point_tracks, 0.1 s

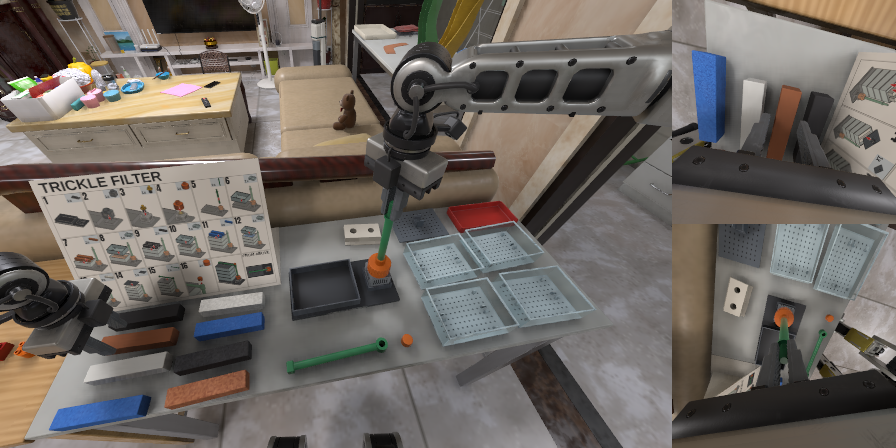R 98 -25 437, 0 68 74, 63 57 -52, 11. L -427 214 474, 0 68 74, -15 -73 67, 39. Base. Camera 1314, 0 -68 -74
0: (404.8, 147.6, 0.349)
1: (384.1, 204.4, 0.446)
2: (397.3, 213.9, 0.429)
10: (60.1, 308.8, 0.386)
11: (118.0, 320.2, 0.494)
12: (103.9, 352.1, 0.455)
base: (0.000, 0.000, 0.000)

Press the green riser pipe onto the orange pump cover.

0: (404.6, 148.9, 0.351)
1: (386.2, 206.8, 0.444)
2: (394.7, 213.0, 0.434)
10: (60.5, 308.4, 0.386)
11: (118.2, 319.9, 0.494)
12: (104.1, 351.8, 0.455)
